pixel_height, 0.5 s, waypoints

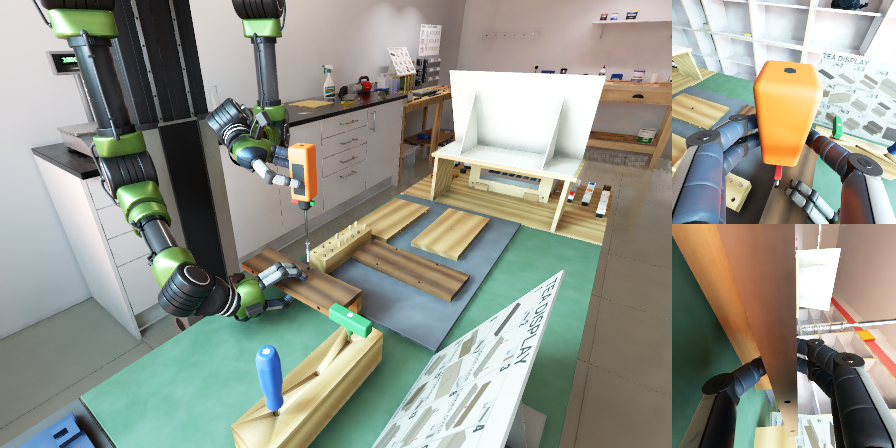R -87 467 632, 85 -1 52, -1 -100 -1, 8, tips 0 -12 144, 12 13 146, -12 13 145. L -71 241 665, 87 39 -32, -35 1 -94, 35, tips 0 25 144, 12 -27 146, -12 -27 146. Base. Camera 534, -1 46 89, 100 1 0

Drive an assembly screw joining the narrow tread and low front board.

R298280066500500501492t500534478i500466479m500465478 L300177293500501500485t500461481i500537482m500536483 B500500500
